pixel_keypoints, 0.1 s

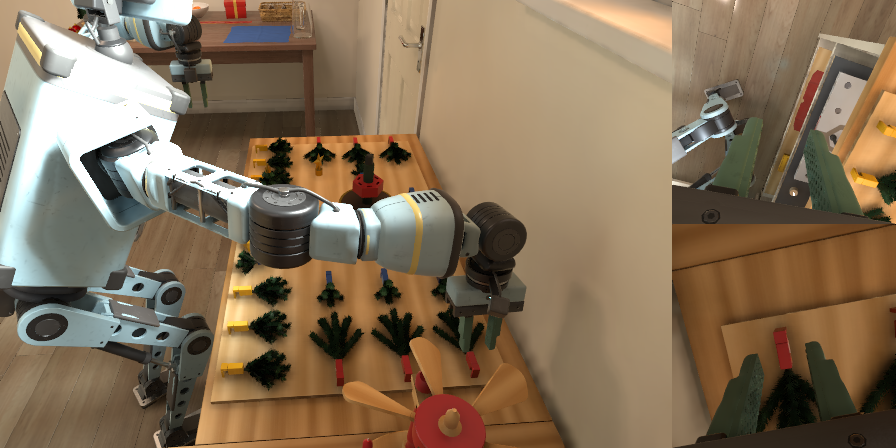R 238 198 749, 2 90 43, -99 7 -9, 34. L -415 -364 1340, -1 80 60, 99 -9 13, 34. Base. Camera 700, 0 -79 -61

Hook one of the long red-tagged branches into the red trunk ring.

R648587507655675505624678507 L355258500 B500500500
